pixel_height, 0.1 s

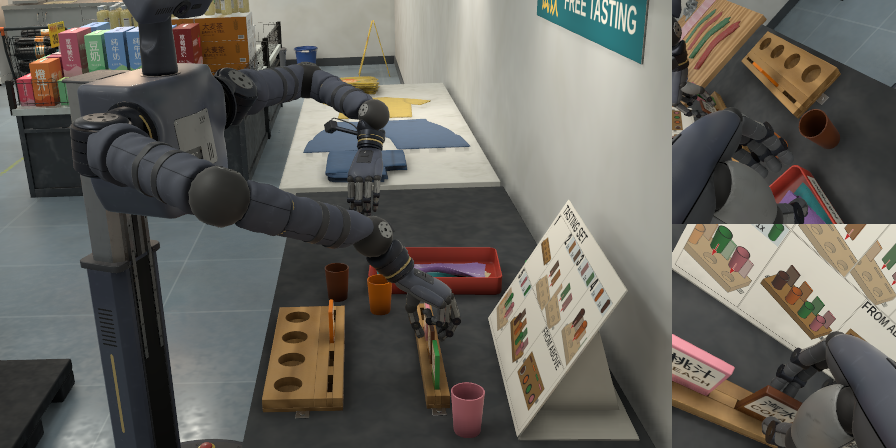R 150 709 1325, 0 100 0, 99 0 -11, 24, tips 15 27 124, 23 66 126, 7 66 126, -10 40 66, -22 39 60. L 30 606 1746, 0 100 0, 26 0 97, 34, tips 15 -22 124, 21 -71 125, 4 -71 125, -12 -72 122, -28 -73 109. Base. Camera 785, -1 35 94, 100 4 0

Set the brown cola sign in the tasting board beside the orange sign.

R431331076500500500498t500502500i500496500m499497500l500500500 L358207179500500500501t500500500i500500500m500500500r500500500l500500500 B500500500
